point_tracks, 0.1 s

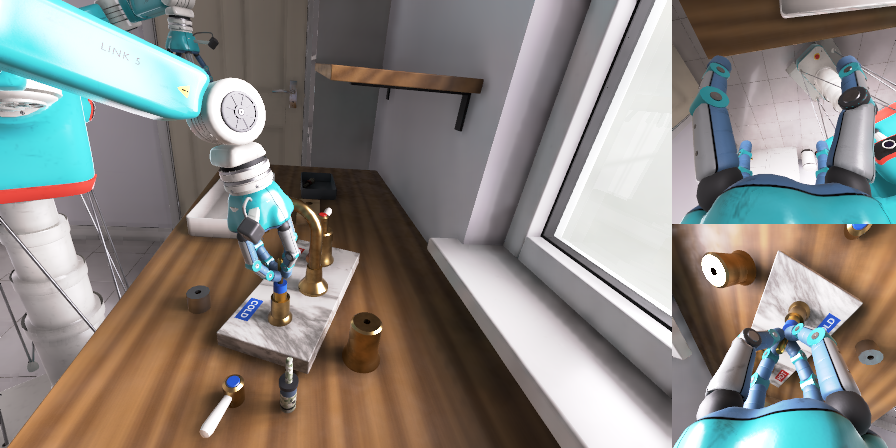R -78 63 455, 21 87 44, -80 -11 60, 3, tips 0 -8 123, 10 0 123, 0 9 123, -7 0 123. L -430 -408 933, -9 90 44, 67 38 -64, 126, tips 0 73 123, 73 0 123, 0 -73 123, -73 0 123. Base. Camera 379, 9 -89 -44
0: (251.6, 189.6, 0.402)
1: (285.4, 269.6, 0.448)
2: (273.9, 266.4, 0.462)
3: (0.000, -0.008, 0.123)
4: (0.010, 0.000, 0.123)
5: (0.000, 0.009, 0.123)
6: (-0.007, 0.000, 0.123)
10: (180.3, 33.2, 0.880)
11: (195.3, 83.8, 0.886)
12: (176.4, 78.8, 0.980)
13: (0.000, 0.073, 0.123)
14: (0.073, 0.000, 0.123)
15: (0.000, -0.073, 0.123)
16: (-0.073, 0.000, 0.123)
base: (0.000, 0.000, 0.000)

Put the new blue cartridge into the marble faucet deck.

0: (251.7, 198.0, 0.406)
1: (284.3, 276.1, 0.454)
2: (274.5, 273.2, 0.466)
3: (0.001, -0.003, 0.120)
4: (-0.002, 0.001, 0.116)
5: (0.002, -0.002, 0.117)
6: (0.002, 0.001, 0.118)
